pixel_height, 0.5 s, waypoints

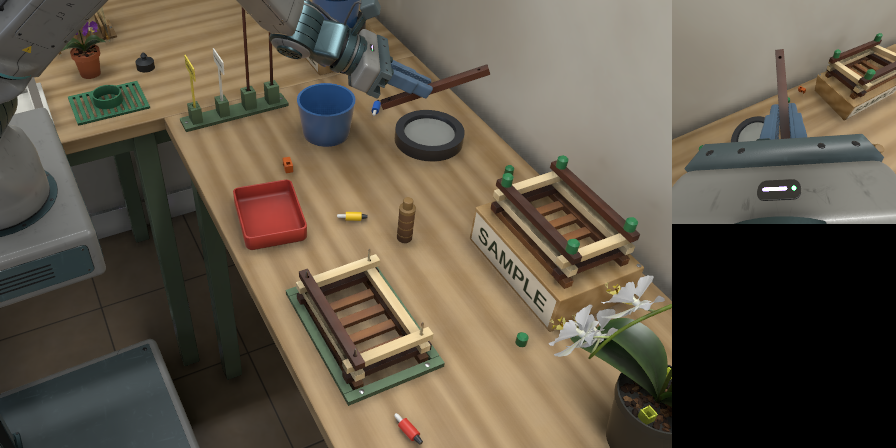R 146 650 1004, 90 45 1, 1 0 -100, 13. Base. Camera 828, 1 69 72, 100 -1 0

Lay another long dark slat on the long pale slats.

R403159167504564522488 B500500500
